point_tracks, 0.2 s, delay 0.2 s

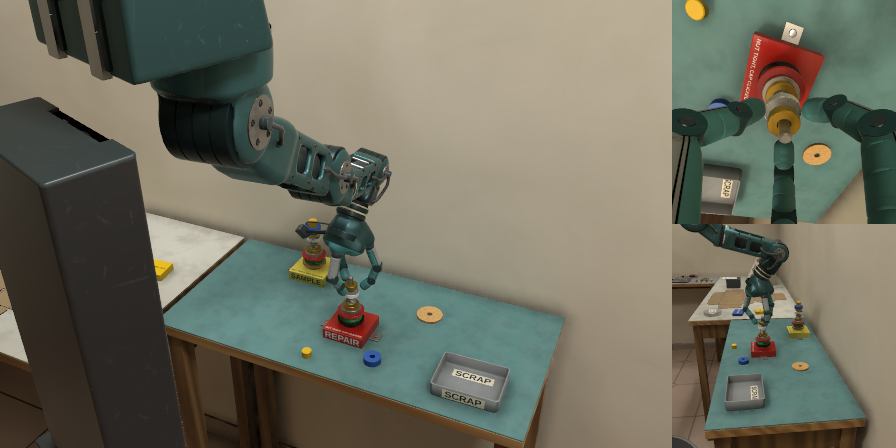R 30 118 1443, 5 84 54, 62 -45 64, 36, tips 0 -26 152, 22 13 152, -23 13 152. Base. Camera 949, -2 -87 -50
0: (347.5, 232.0, 1.378)
1: (341.4, 288.1, 1.425)
2: (357.9, 274.3, 1.461)
3: (0.000, -0.026, 0.152)
4: (0.022, 0.013, 0.152)
5: (-0.023, 0.013, 0.152)
base: (0.000, 0.000, 0.000)

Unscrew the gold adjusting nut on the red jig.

0: (349.5, 230.6, 1.384)
1: (336.3, 282.0, 1.444)
2: (364.0, 281.1, 1.444)
